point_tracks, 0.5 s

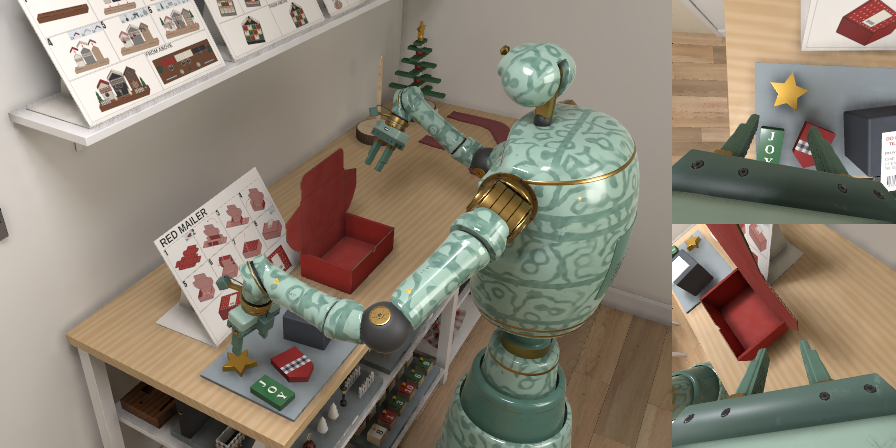R 112 -177 1997, -48 86 16, -52 -43 74, 43. L -189 258 1494, -18 74 65, 67 -40 63, 67. Base. Camera 1143, 1 -84 -54
0: (393.0, 126.9, 1.978)
1: (379.1, 166.8, 1.974)
2: (367.2, 159.1, 2.021)
10: (254.7, 304.2, 1.416)
11: (263.8, 330.1, 1.521)
12: (234.3, 350.2, 1.466)
base: (0.000, 0.000, 0.000)

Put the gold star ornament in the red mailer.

0: (381.9, 121.6, 2.020)
1: (374.0, 160.8, 1.996)
2: (357.0, 155.1, 2.031)
10: (254.8, 304.1, 1.416)
11: (263.7, 330.3, 1.522)
12: (234.2, 350.2, 1.466)
